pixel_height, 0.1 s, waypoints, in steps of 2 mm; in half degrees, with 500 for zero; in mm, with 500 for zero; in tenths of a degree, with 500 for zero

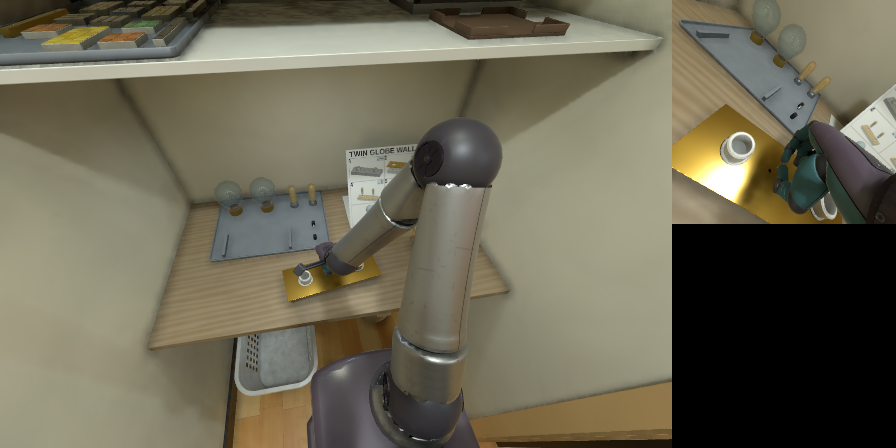R -36 707 432, 0 100 0, -32 0 95, 0, tips 18 35 107, 19 54 108, 7 44 69, -10 41 61, -21 40 55. Base. Camera 1613, 0 75 66, 100 0 0

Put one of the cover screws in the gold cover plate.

R324267452500500500501t500503499i500497498m500500500r500500500l501499501 B500500500
